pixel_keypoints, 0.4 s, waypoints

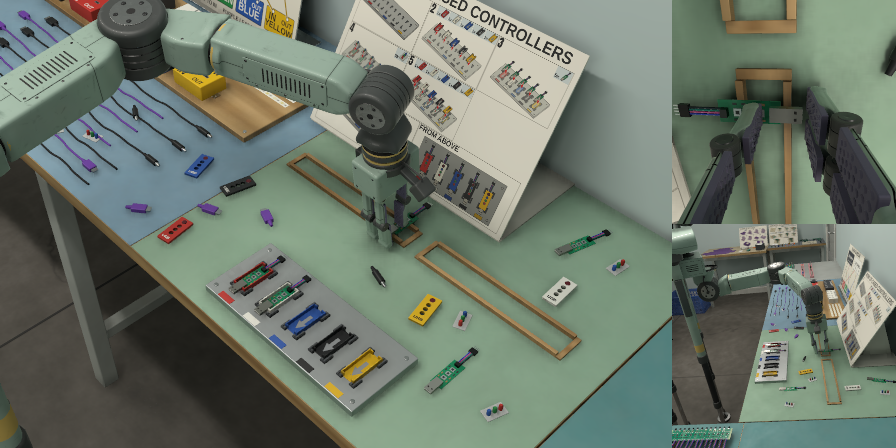R 81 -1 1413, 9 66 75, -73 55 -40, 33. Base. Camera 1006, 0 -72 -69

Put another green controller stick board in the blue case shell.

R549414500562486498543509502 B500500500
